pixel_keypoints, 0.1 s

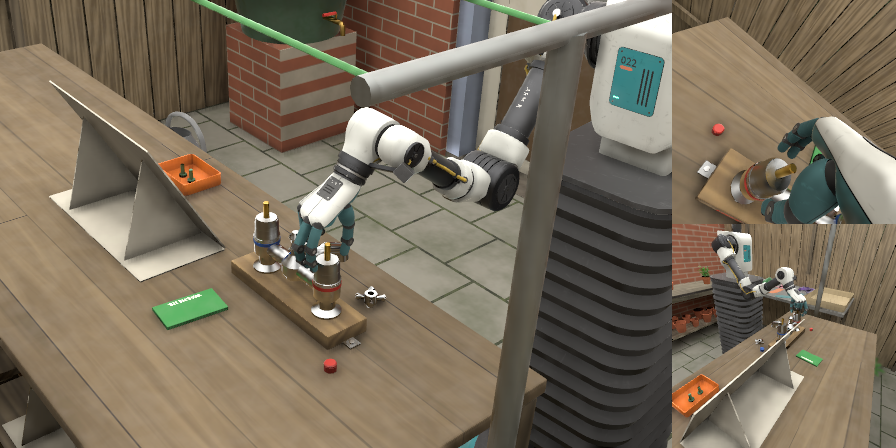R -15 54 1482, -2 86 51, -78 31 -55, 58, tips 15 10 124, 23 83 125, 6 83 125, -10 41 64, -21 39 58. Base. Camera 949, 2 -86 -51

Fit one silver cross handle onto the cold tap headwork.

R492430489507514488473534490t500501500i500500500m500501500r500500501l500500502
